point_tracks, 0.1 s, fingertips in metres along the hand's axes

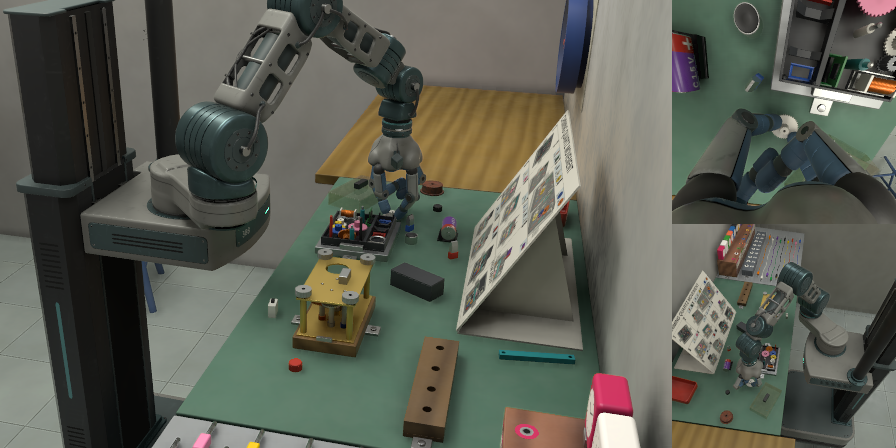R 117 -32 1572, -2 92 39, -67 -30 68, 17, tips 0 -17 158, -23 0 98, 0 20 158, -21 0 124. Base. Camera 617, 2 -92 -40
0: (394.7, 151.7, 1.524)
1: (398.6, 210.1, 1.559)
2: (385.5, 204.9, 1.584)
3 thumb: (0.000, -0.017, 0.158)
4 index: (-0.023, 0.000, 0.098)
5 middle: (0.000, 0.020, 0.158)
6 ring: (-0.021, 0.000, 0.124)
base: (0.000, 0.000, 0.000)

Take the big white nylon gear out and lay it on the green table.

0: (394.7, 151.9, 1.524)
1: (396.0, 209.3, 1.564)
2: (388.0, 206.1, 1.580)
3 thumb: (0.000, -0.011, 0.156)
5 middle: (0.000, 0.009, 0.154)
